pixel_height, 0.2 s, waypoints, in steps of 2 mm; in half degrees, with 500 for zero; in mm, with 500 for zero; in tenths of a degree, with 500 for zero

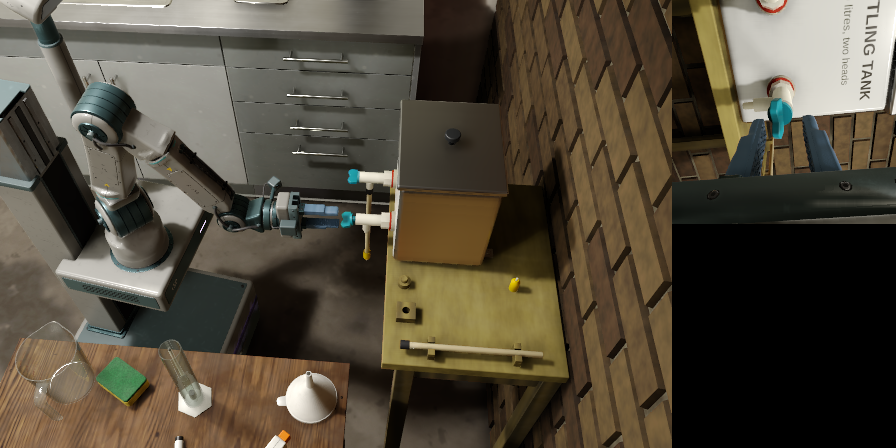R -23 1086 846, 100 -3 -9, -3 -100 0, 33. Base. Camera 2021, -1 80 61, 100 2 0

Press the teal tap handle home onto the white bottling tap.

R338217467500500500497
